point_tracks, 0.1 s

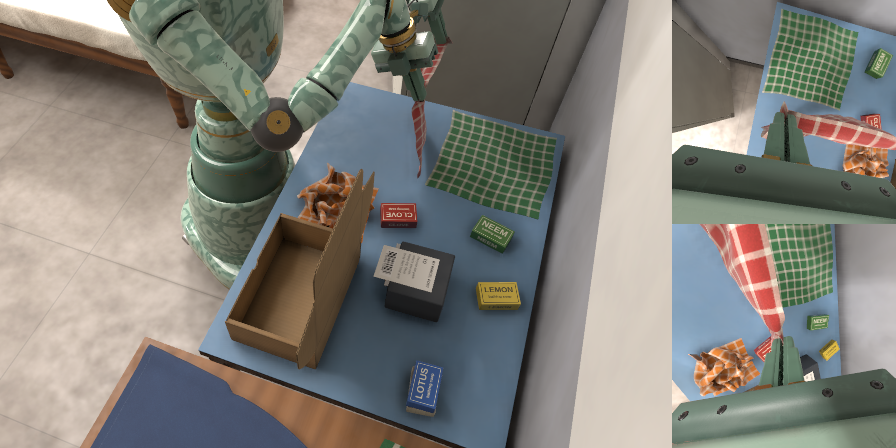R 164 -259 1154, 38 64 67, 86 3 -51, 2. L 227 -405 1258, 37 63 68, -35 77 -53, 3. Base. Camera 1063, 0 -56 -83
0: (399.3, 40.7, 1.073)
1: (412.5, 92.5, 1.160)
2: (422.9, 91.6, 1.148)
10: (425.1, -15.1, 1.177)
11: (438.7, 38.7, 1.252)
12: (441.3, 32.4, 1.264)
base: (0.000, 0.000, 0.000)

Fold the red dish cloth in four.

0: (401.0, 39.1, 1.069)
1: (414.3, 91.3, 1.156)
2: (425.2, 90.2, 1.144)
10: (426.3, -16.5, 1.173)
11: (440.5, 37.5, 1.248)
12: (443.3, 30.9, 1.260)
